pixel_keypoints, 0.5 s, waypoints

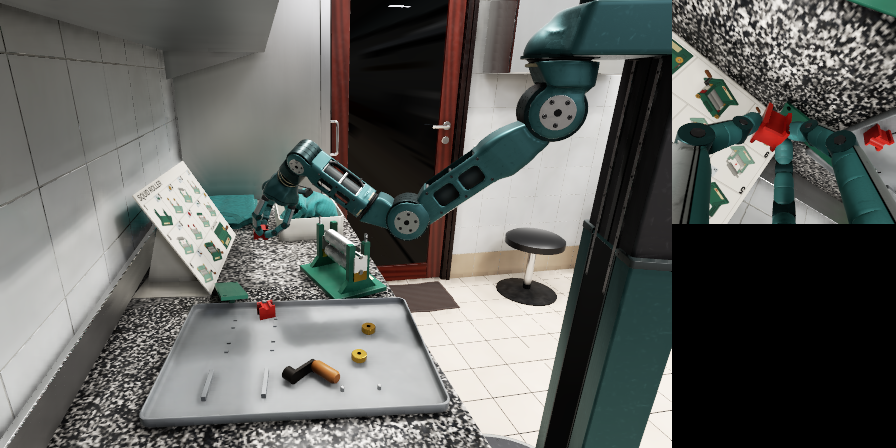R -184 15 1060, -42 84 33, 23 45 -86, 21, tips 0 -33 153, 10 6 153, -10 6 153. Base. Camera 1358, 1 -94 -33

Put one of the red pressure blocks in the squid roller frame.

R494401491467452492469460505t500523491i496497498m505497498 B500500500
